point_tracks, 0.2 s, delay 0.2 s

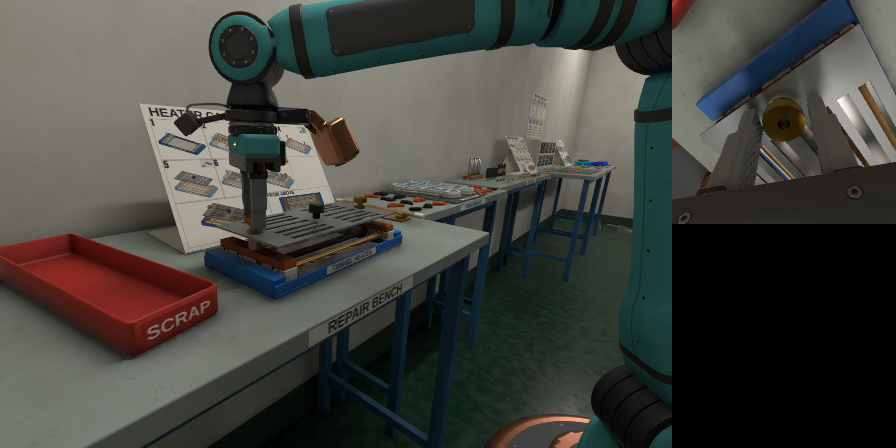R -123 -10 506, -3 97 26, -47 -24 85, 36. Camera 217, 3 -97 -25
0: (251.0, 133.7, 0.476)
1: (258.7, 220.4, 0.483)
2: (249.0, 212.1, 0.530)

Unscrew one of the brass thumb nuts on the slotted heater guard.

0: (251.1, 133.7, 0.476)
1: (256.3, 217.5, 0.499)
2: (250.9, 214.7, 0.514)
